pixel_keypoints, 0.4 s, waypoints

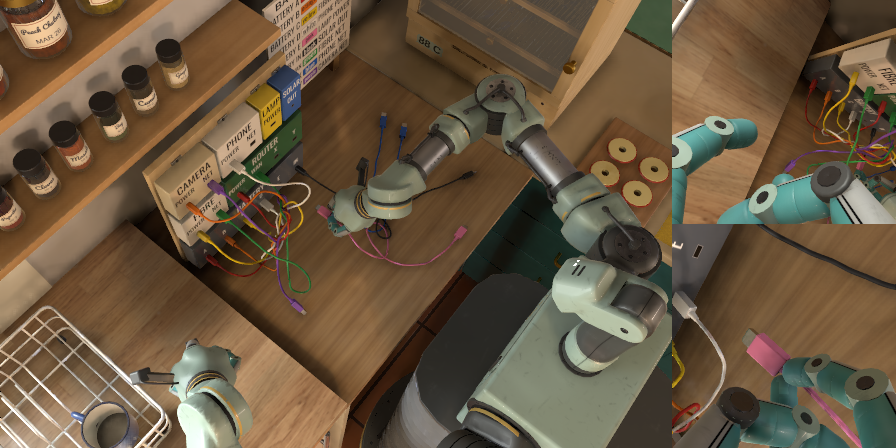R -7 -17 1405, -44 14 88, 72 65 26, 12, tips 0 28 99, 7 4 144, -6 3 144. L -222 203 1051, -30 -17 94, -32 -91 -27, 41, tips 0 -29 102, 24 -14 147, -25 -14 146. Base. Camera 1333, 2 -45 -89

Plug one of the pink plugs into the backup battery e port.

R486445531463453533470463529t500500500i492500496m508498496 L368733500353662500368715501t500500500i500500500m499500500 B500500500
